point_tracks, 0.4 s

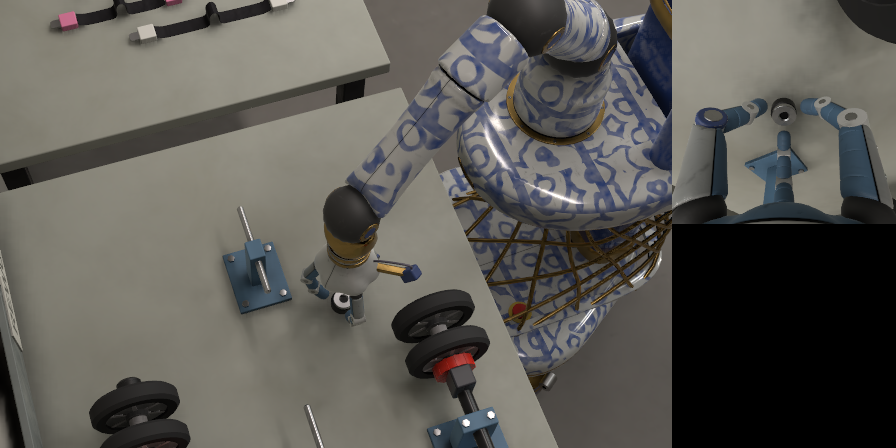R 12 106 1649, -3 47 88, -66 65 -37, 44, tips 0 -30 146, 26 15 147, -26 15 147. Base. Camera 1537, 3 -47 -88
0: (346.8, 258.7, 1.543)
1: (357.7, 280.2, 1.661)
2: (329.0, 309.7, 1.637)
3: (0.000, -0.030, 0.146)
4: (0.026, 0.015, 0.147)
5: (-0.026, 0.015, 0.147)
base: (0.000, 0.000, 0.000)

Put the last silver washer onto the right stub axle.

0: (346.8, 260.6, 1.548)
1: (356.6, 283.2, 1.665)
2: (330.1, 310.3, 1.643)
3: (0.000, -0.027, 0.146)
4: (0.023, 0.013, 0.147)
5: (-0.023, 0.013, 0.147)
